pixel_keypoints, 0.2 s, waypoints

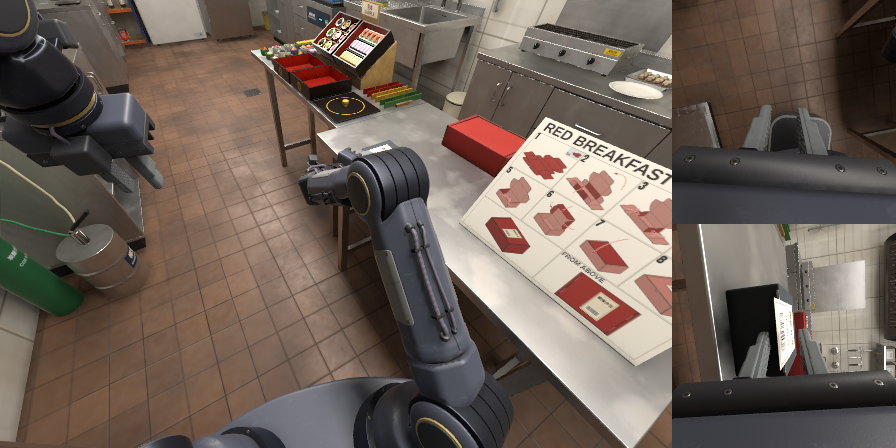R 91 -189 799, 64 -45 62, 15 -72 -68, 32. L -273 -60 374, -7 41 91, 97 -17 16, 28. Base. Camera 547, 0 -67 -74

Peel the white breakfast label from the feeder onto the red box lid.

R504424500528408487530399514 L234333500
